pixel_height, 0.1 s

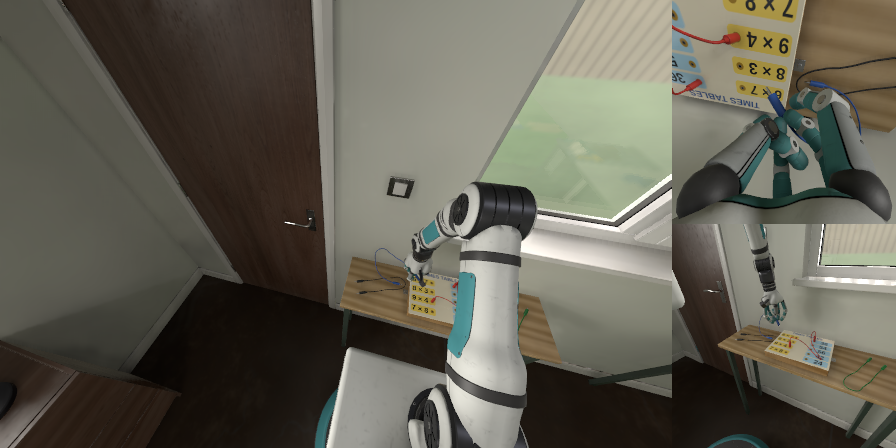R 348 871 498, 15 99 7, -49 1 87, 13, tips 0 28 100, 23 -8 147, 8 1 142, -8 2 142, -23 -8 147. Base. Camera 1016, 0 74 67, 100 0 0

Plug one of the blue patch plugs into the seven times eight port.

R417275149508515506487t500500500i500500500m490498495r510498495l500500500
